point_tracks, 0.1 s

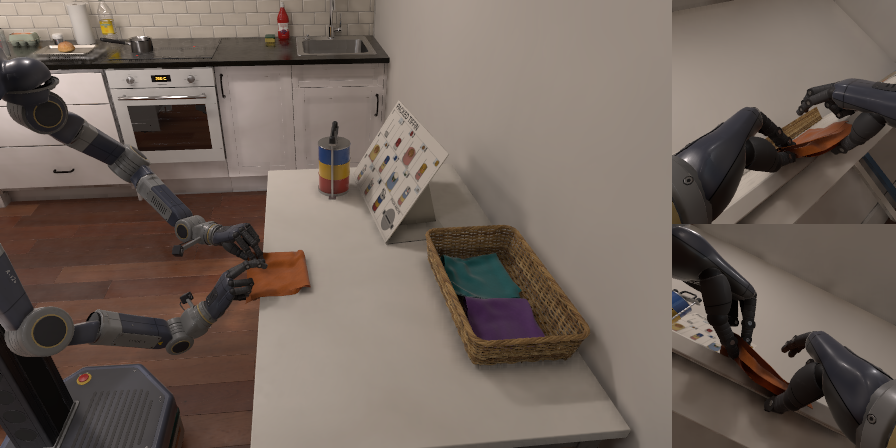R -187 140 1143, 91 -12 39, 10 -85 -51, 80, tips 15 1 125, 23 96 126, 6 95 125, -10 41 65, -22 39 59. L -207 91 1206, 75 66 -4, -47 57 67, 0, tips 16 -35 126, 26 -48 125, 9 -51 128, -10 -43 56, -22 -42 51. Base. Camera 1604, 0 -83 -55
0: (209.9, 287.9, 1.096)
1: (258.9, 295.0, 1.169)
2: (259.7, 263.0, 1.118)
3: (0.015, 0.001, 0.125)
4: (0.023, 0.096, 0.126)
5: (0.006, 0.095, 0.125)
6: (-0.010, 0.041, 0.065)
7: (-0.022, 0.039, 0.059)
10: (221.8, 227.7, 1.210)
11: (254.5, 260.0, 1.212)
12: (257.2, 256.0, 1.199)
13: (0.016, -0.035, 0.126)
14: (0.026, -0.048, 0.125)
15: (0.009, -0.051, 0.128)
16: (-0.010, -0.043, 0.056)
17: (-0.022, -0.042, 0.051)
base: (0.000, 0.000, 0.000)

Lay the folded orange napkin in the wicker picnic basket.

0: (208.2, 287.5, 1.091)
1: (256.5, 292.7, 1.163)
2: (258.3, 265.5, 1.121)
3: (0.015, 0.012, 0.126)
4: (0.023, 0.090, 0.127)
5: (0.006, 0.090, 0.125)
6: (-0.010, 0.041, 0.062)
7: (-0.021, 0.040, 0.056)
13: (0.017, -0.062, 0.116)
14: (0.021, -0.038, 0.121)
15: (0.005, -0.037, 0.120)
16: (-0.010, -0.044, 0.056)
17: (-0.021, -0.042, 0.051)
